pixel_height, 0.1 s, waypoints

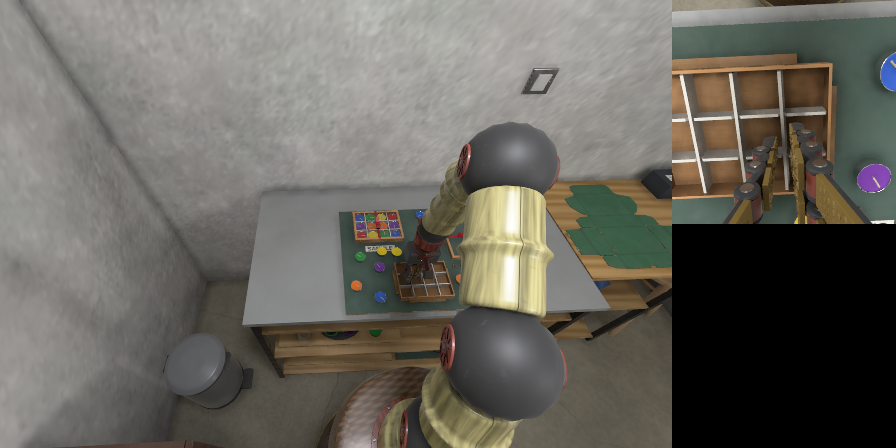R 253 894 515, -1 100 8, -100 0 -4, 12. Base. Camera 943, 0 77 63, 100 0 0

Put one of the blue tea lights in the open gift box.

R409273058500500500540 B500500500
